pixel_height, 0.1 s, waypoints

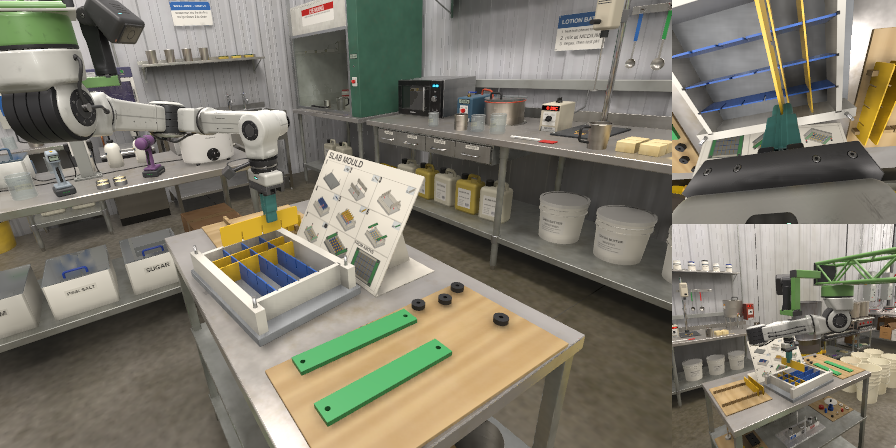R -194 360 916, -2 100 -1, -61 0 79, 2. Base. Camera 526, -3 39 92, 100 7 0

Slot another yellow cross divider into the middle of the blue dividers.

R270222166499498500498 B500500500
